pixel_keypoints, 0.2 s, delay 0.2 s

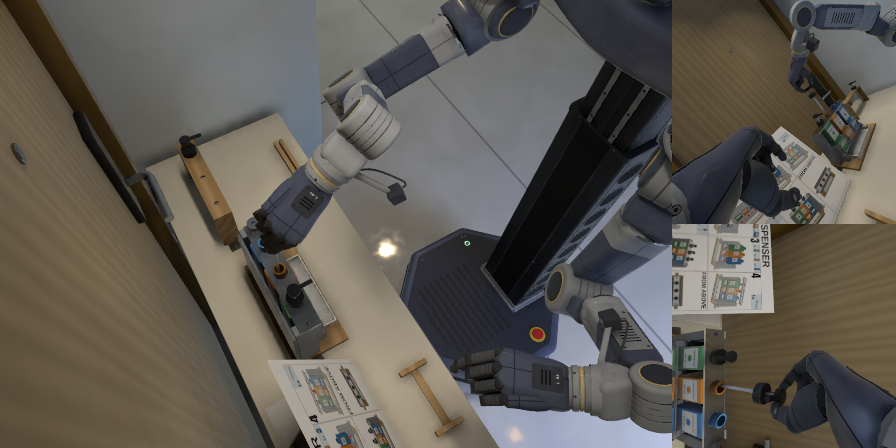R -101 13 844, -55 22 81, -38 79 -47, 8, tips 17 31 124, 16 63 125, 7 45 63, -10 43 56, -22 42 51. L 203 224 798, -56 32 77, 81 42 42, 26, tips 15 -18 125, 15 -76 125, 6 -43 74, -10 -40 66, -21 -39 60. Base. Camera 1058, -1 -50 -87

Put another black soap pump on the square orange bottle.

R479497566440524548438539552t500514496i502486496m500500500r500499500l500500500 L702708500646730501622714499t500500500i500500499m499500500r500500500l500501500 B500500500
